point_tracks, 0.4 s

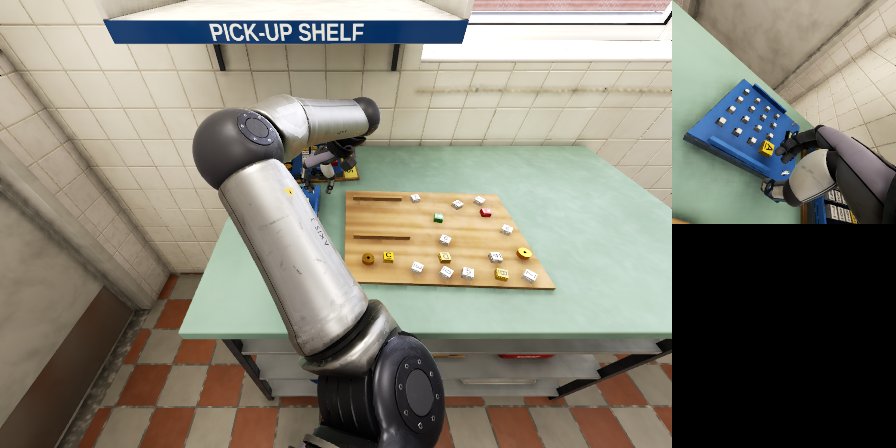R -40 -86 635, 4 72 69, -95 -19 25, 31, tips 12 18 104, 20 61 105, 5 61 105, -8 34 55. Base. Head -67 45. Camera 464, 0 -71 -70
0: (313.8, 141.1, 0.552)
1: (328.3, 189.1, 0.629)
2: (308.8, 185.7, 0.642)
3: (0.012, 0.018, 0.104)
4: (0.020, 0.061, 0.105)
5: (0.005, 0.061, 0.105)
6: (-0.008, 0.034, 0.055)
base: (0.000, 0.000, 0.000)
head: (-1.168, 0.778)

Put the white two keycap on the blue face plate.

0: (343.3, 137.4, 0.557)
1: (349.8, 189.1, 0.624)
2: (336.9, 179.5, 0.654)
